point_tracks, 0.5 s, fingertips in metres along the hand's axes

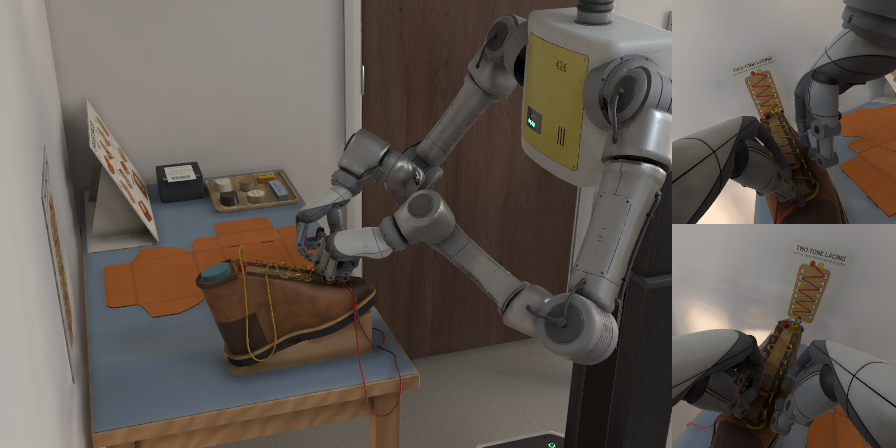R -27 71 1671, 6 100 6, -96 8 -27, 3, tips 17 36 123, 18 65 124, 7 47 80, -11 44 71. L -14 103 1637, -39 73 56, 90 18 38, 0, tips 19 -45 123, 20 -58 124, 7 -48 70, -11 -45 62. Base. Camera 935, -2 -91 -41
0: (316.8, 197.9, 1.664)
1: (326.7, 259.1, 1.674)
2: (315.1, 260.2, 1.667)
3 thumb: (0.017, 0.036, 0.123)
4 index: (0.018, 0.065, 0.124)
5 middle: (0.007, 0.047, 0.080)
6 ring: (-0.011, 0.044, 0.071)
10: (353.0, 231.3, 1.569)
11: (332.5, 277.8, 1.641)
12: (323.0, 276.1, 1.633)
13 thumb: (0.019, -0.045, 0.123)
14 index: (0.020, -0.058, 0.124)
15 middle: (0.007, -0.048, 0.070)
16 ring: (-0.011, -0.045, 0.062)
base: (0.000, 0.000, 0.000)

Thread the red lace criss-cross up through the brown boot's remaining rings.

0: (317.1, 201.6, 1.664)
1: (327.3, 262.7, 1.674)
2: (315.7, 263.9, 1.667)
10: (351.6, 228.9, 1.581)
11: (330.5, 274.5, 1.653)
12: (321.1, 272.8, 1.646)
13 thumb: (0.019, -0.051, 0.121)
14 index: (0.021, -0.052, 0.121)
16 ring: (-0.011, -0.046, 0.062)
